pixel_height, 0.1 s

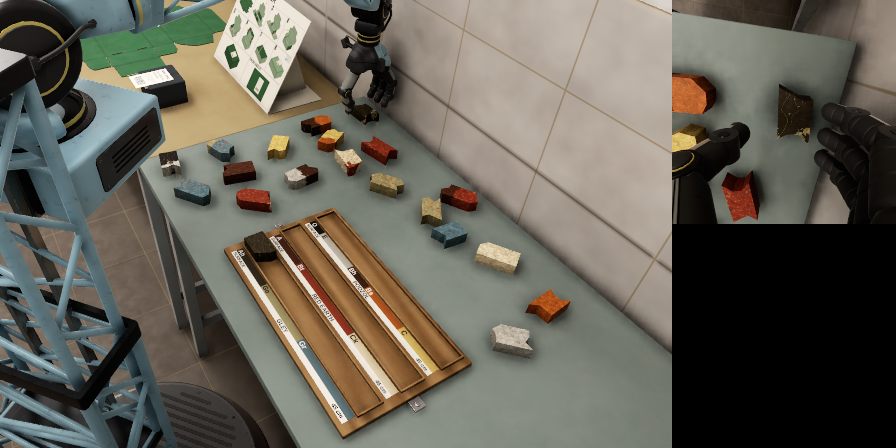R 112 823 1378, 1 100 2, 81 -2 59, 76, tips 0 -51 176, 30 49 178, 0 48 178, -30 49 178. Base. Camera 889, 3 69 73, 100 -4 0

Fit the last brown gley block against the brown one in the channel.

R363105049499500500501t500500500i500500500m500500500r500500500 B500500500
